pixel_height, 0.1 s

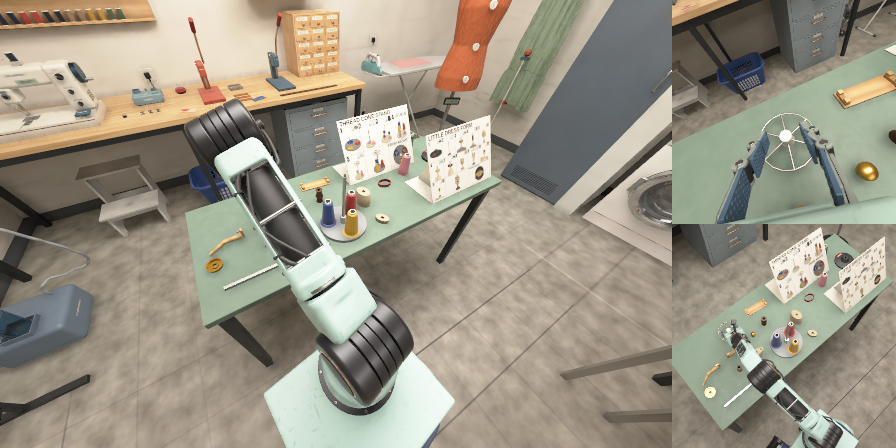R -282 616 748, -21 71 67, 95 0 30, 54. Base. Camera 705, 0 74 67, 100 0 0

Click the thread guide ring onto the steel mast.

R270194064500500500500 B500500500
